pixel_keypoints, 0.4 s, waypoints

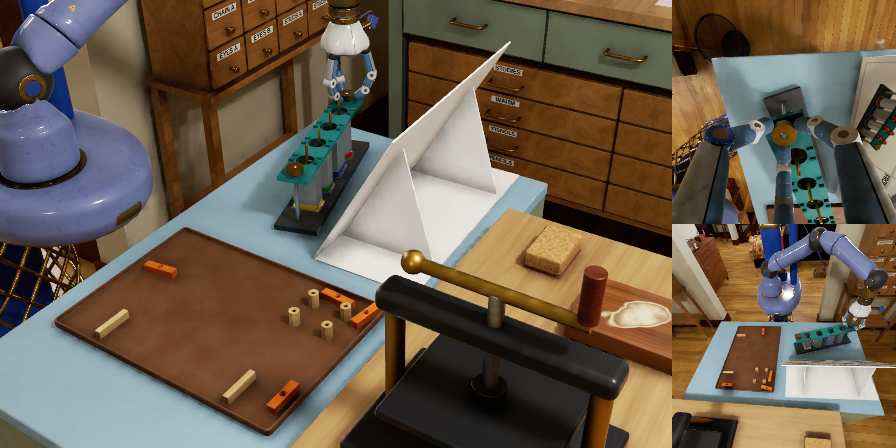R 20 -257 1682, 3 83 56, 39 51 -77, 29, tips 0 -22 147, 19 11 147, -20 11 147. Base. Camera 1660, -3 -83 -56

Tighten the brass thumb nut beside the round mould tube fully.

R508216501507298496510307505t500517491i477487485m523487487 B500500500
